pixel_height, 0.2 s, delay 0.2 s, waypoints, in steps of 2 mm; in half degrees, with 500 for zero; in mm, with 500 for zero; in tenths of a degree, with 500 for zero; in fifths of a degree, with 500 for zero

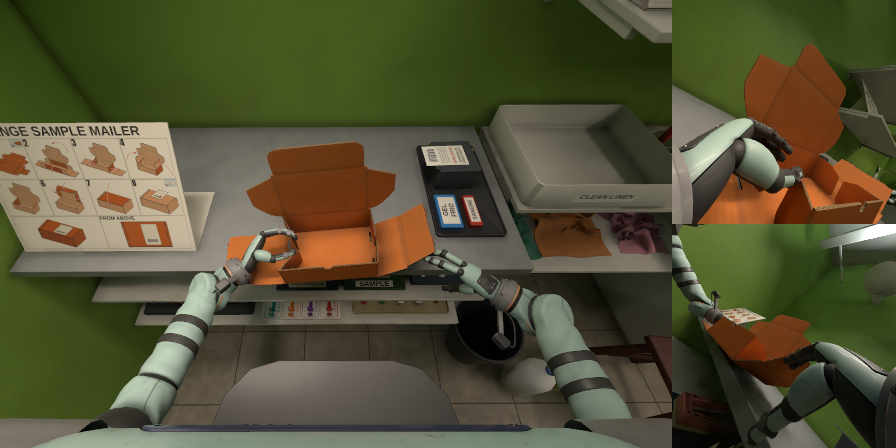R 219 594 285, -62 64 45, -52 -77 38, 81, tips 12 -10 103, 17 88 104, 3 90 105. L -100 576 346, 100 3 4, 3 26 -96, 21, tips 15 -25 104, 18 -58 105, 3 -58 105. Base. Head 0 54. Camera 1526, 0 82 57, 100 0 0

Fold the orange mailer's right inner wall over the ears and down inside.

R417261483505482507499t500501500i500502500m500499501 L290246472500500501519t485518500i500500500m499498501 B500500500 E501500
